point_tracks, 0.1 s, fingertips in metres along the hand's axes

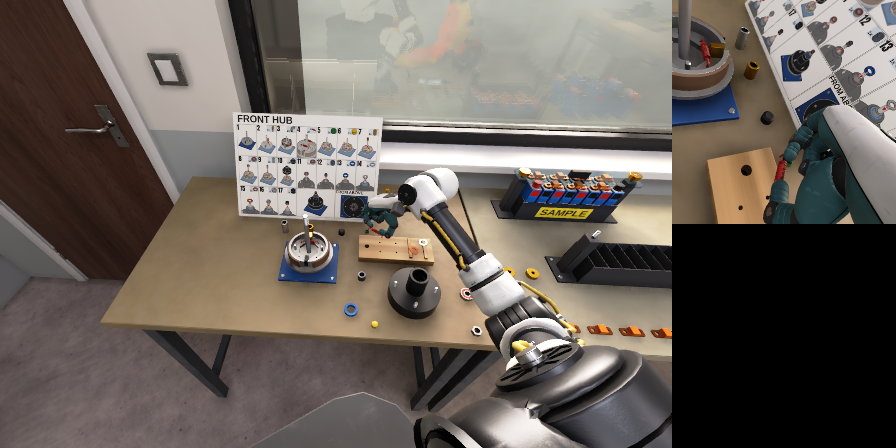R 107 19 793, -11 75 65, -70 -52 48, 11, tips 17 27 107, 18 64 108, 6 44 69, -10 41 61, -21 40 55. Base. Head -27 46. Camera 653, 0 -69 -73
0: (384.4, 193.5, 0.715)
1: (379.0, 233.1, 0.786)
2: (370.1, 226.9, 0.801)
3 thumb: (0.017, 0.027, 0.107)
4 index: (0.018, 0.064, 0.108)
5 middle: (0.006, 0.044, 0.069)
6 ring: (-0.010, 0.041, 0.061)
7 little: (-0.021, 0.040, 0.055)
base: (0.000, 0.000, 0.000)
head: (-0.472, 0.804)

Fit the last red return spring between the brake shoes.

0: (382.6, 193.7, 0.714)
1: (376.3, 233.1, 0.785)
2: (368.7, 226.7, 0.800)
3 thumb: (0.017, 0.028, 0.106)
4 index: (0.018, 0.062, 0.107)
6 ring: (-0.010, 0.041, 0.060)
